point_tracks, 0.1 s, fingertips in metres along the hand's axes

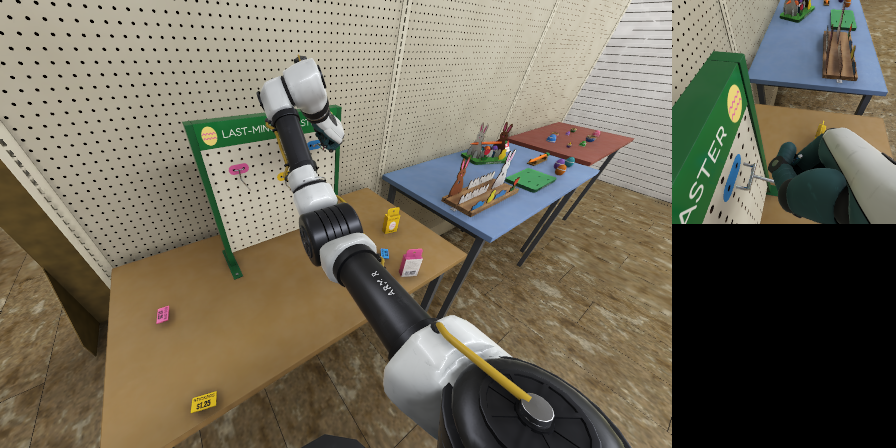R -51 -226 706, -40 39 83, 88 -7 47, 0, tips 38 79 90, 19 32 79, 5 40 64, -10 38 59, -22 38 54. Base. Head -41 35. Camera 1438, 3 -79 -61
0: (334.1, 112.9, 0.606)
1: (314.2, 144.4, 0.701)
2: (320.6, 144.9, 0.710)
3 thumb: (0.038, 0.079, 0.090)
4 index: (0.019, 0.032, 0.079)
5 middle: (0.005, 0.040, 0.064)
6 ring: (-0.010, 0.038, 0.059)
7 little: (-0.022, 0.038, 0.054)
base: (0.000, 0.000, 0.000)
head: (-0.710, 0.611)

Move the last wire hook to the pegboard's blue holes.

0: (333.5, 111.6, 0.609)
1: (313.9, 144.3, 0.702)
2: (320.3, 144.9, 0.712)
3 thumb: (0.035, 0.079, 0.089)
4 index: (0.019, 0.032, 0.078)
5 middle: (0.005, 0.040, 0.065)
